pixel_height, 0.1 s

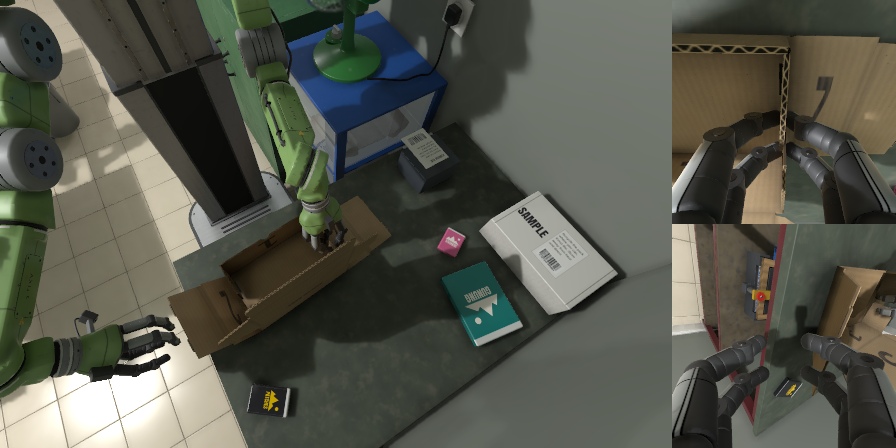R -332 722 60, 62 76 20, 55 -60 59, 33, tips 18 -24 147, 18 25 146, -18 25 147, -18 -24 146. L -3 762 299, 16 96 -21, 81 0 59, 0, tips 18 4 146, 18 -9 146, -18 -6 146, -18 7 146. Base. Camera 799, 2 91 42, 100 -2 0

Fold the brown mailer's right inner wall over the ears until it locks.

R177333079501499499500i500500500m500500500r500500500 L327242034500500500500t500488494i500518491m500521490r500479490 B500500500
